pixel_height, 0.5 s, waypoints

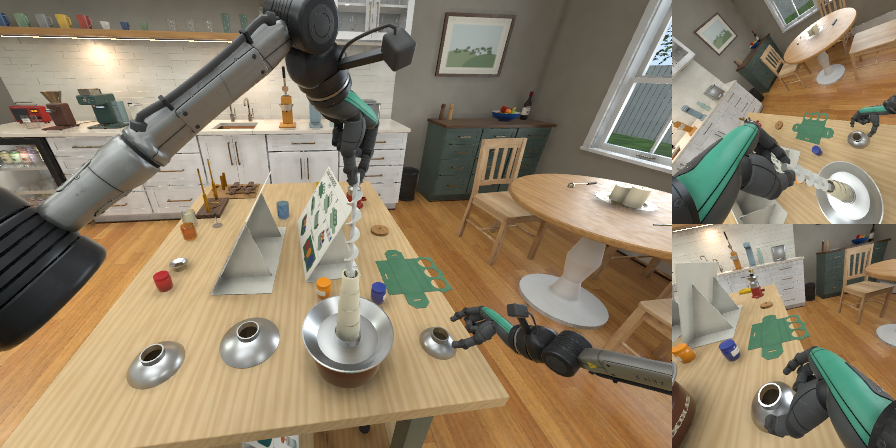R 304 551 443, -68 70 23, 32 0 95, 43, tips 15 7 124, 15 86 126, 6 44 74, -10 40 66, -22 39 60. L 36 146 420, 1 100 3, -55 3 -83, 2, tips 15 -35 124, 16 -58 126, 7 -45 66, -10 -42 59, -21 -40 53. Base. Camera 619, 1 49 87, 100 -1 0

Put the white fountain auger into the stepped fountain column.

R455329067500500500499t500500500i500500500m500500500r500500500l500500500 L354180461500500500498t501494498i500506498m500500500r500500500l500500500 B500500500
